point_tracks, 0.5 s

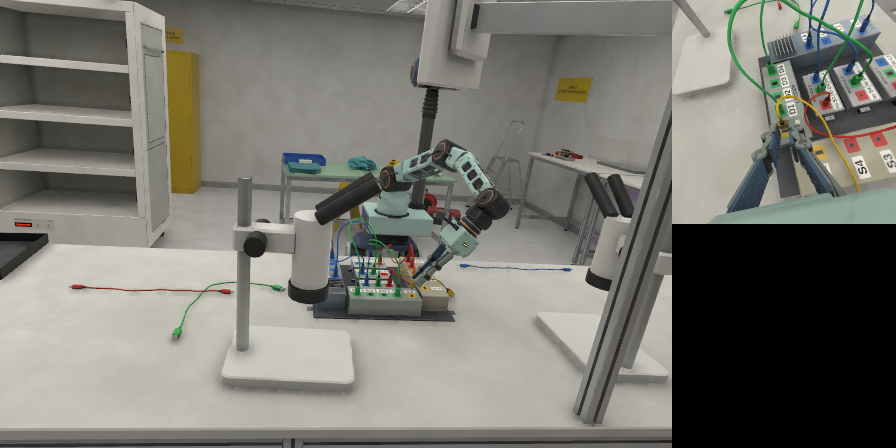R 236 150 1202, -66 73 19, -9 -33 94, 15. Base. Camera 606, 8 -95 -31
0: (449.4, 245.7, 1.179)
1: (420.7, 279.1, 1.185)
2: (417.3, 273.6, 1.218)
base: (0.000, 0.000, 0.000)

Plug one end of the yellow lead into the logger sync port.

0: (449.4, 246.4, 1.180)
1: (420.0, 278.7, 1.194)
2: (418.1, 275.4, 1.213)
